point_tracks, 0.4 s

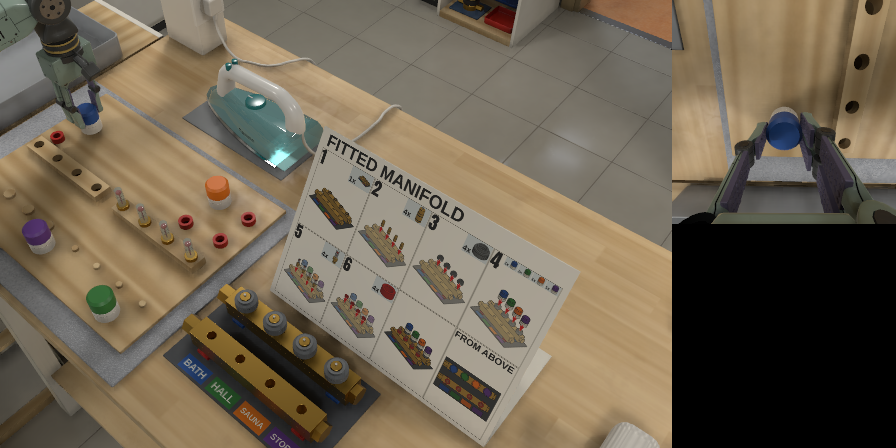R -489 -223 1399, 1 65 76, -63 60 -50, 40. Base. Camera 981, -1 -65 -76
0: (65.9, 58.2, 1.308)
1: (96.5, 100.8, 1.414)
2: (71.8, 116.8, 1.384)
base: (0.000, 0.000, 0.000)

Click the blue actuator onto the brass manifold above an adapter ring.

0: (76.4, 58.3, 1.242)
1: (105.8, 104.2, 1.346)
2: (83.9, 118.5, 1.321)
